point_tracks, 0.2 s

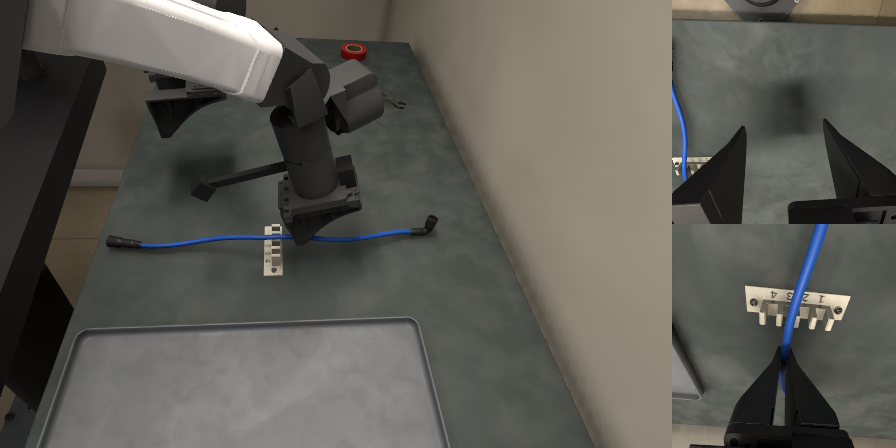R -51 18 609, 18 67 72, -9 -72 69, 6. L -250 -160 643, -4 66 75, -21 -74 64, 75. Camera 494, 9 -68 -72
0: (273.9, 171.0, 0.522)
1: (298.5, 243.1, 0.600)
2: (298.0, 229.4, 0.618)
10: (140.4, 33.5, 0.552)
11: (165.3, 95.8, 0.673)
12: (163.0, 133.8, 0.612)

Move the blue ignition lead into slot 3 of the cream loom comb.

0: (272.3, 178.2, 0.529)
1: (297.0, 247.0, 0.608)
2: (296.6, 236.4, 0.622)
